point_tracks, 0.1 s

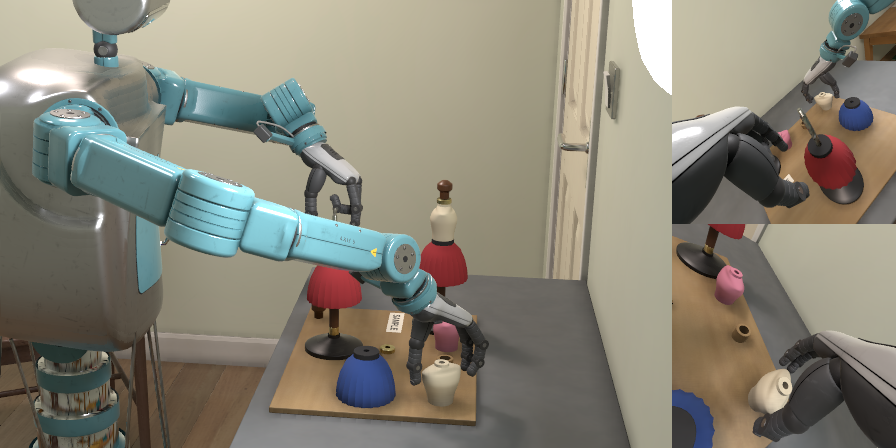R 157 215 1586, -1 96 30, 90 -12 42, 74, tips 15 2 124, 24 91 125, 7 91 125. L -5 4 1778, -7 99 10, -93 -10 36, 32, tips 15 -14 124, 16 -79 126, 7 -43 74. Base. Camera 1504, 1 -96 -29
0: (444.8, 292.7, 1.550)
1: (413.9, 375.3, 1.566)
2: (469.0, 363.7, 1.606)
3: (0.015, 0.002, 0.124)
4: (0.024, 0.091, 0.125)
5: (0.007, 0.091, 0.125)
10: (337.2, 152.2, 1.767)
11: (317.6, 223.6, 1.788)
12: (347.0, 226.7, 1.769)
13: (0.015, -0.014, 0.124)
14: (0.016, -0.079, 0.126)
15: (0.007, -0.043, 0.074)
base: (0.000, 0.000, 0.000)

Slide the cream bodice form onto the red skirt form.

0: (444.7, 292.6, 1.550)
1: (413.9, 375.1, 1.566)
2: (468.8, 363.6, 1.605)
3: (0.015, 0.003, 0.124)
4: (0.024, 0.092, 0.125)
5: (0.006, 0.091, 0.125)
10: (326.4, 174.2, 1.806)
11: (309.8, 243.6, 1.833)
12: (339.9, 245.6, 1.823)
13: (0.015, -0.013, 0.124)
14: (0.016, -0.080, 0.126)
